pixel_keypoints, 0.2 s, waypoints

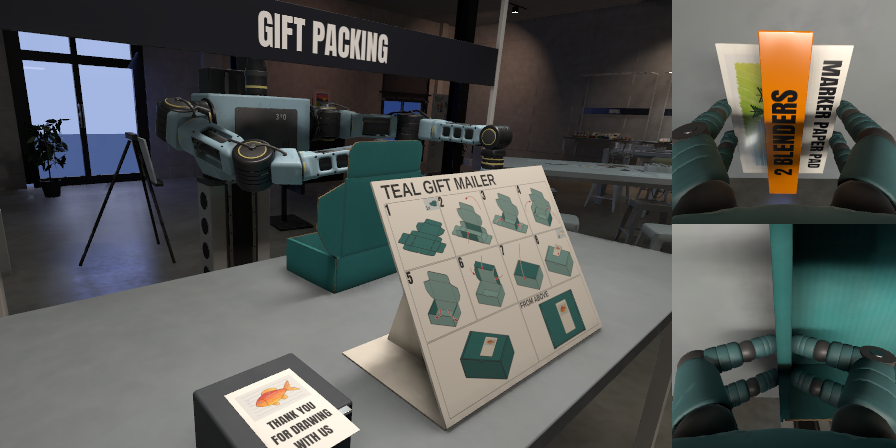R 105 44 1056, -4 96 26, -75 14 -65, 6, tips 19 -11 109, 19 12 108, -19 12 108, -19 -11 108. L 437 -29 1222, -3 97 26, -77 14 -62, 99, tips 19 57 131, 19 -58 132, -19 -58 132, -19 57 132. Base. Camera 349, 3 -97 -26

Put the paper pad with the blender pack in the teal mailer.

R544455498544524496539526500t500502499i500498499m500497498r500501499 L653423500637487504658480496t500480503i500534502m500534502r500467502 B500500500
